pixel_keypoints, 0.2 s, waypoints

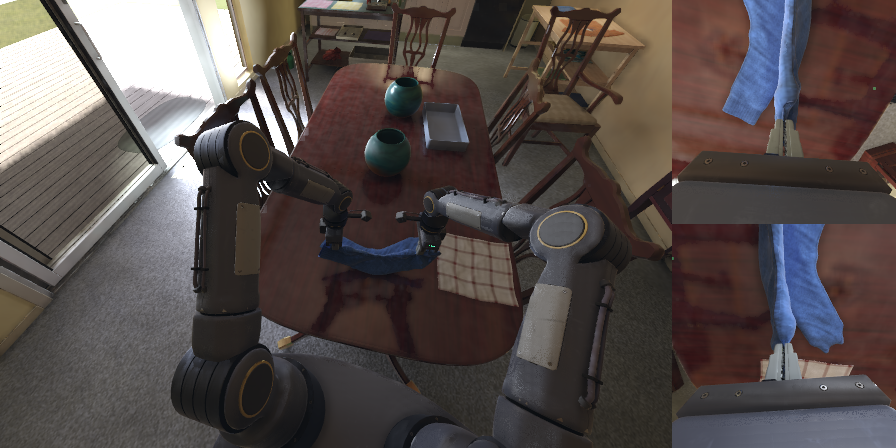R 265 82 859, 0 63 78, 8 -78 62, 2. L -2 68 873, 0 63 78, -8 78 -63, 2. Base. Camera 1577, 0 -63 -78

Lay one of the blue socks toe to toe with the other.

R589497550580538542579526548 L499489550499526548500522541 B500500500
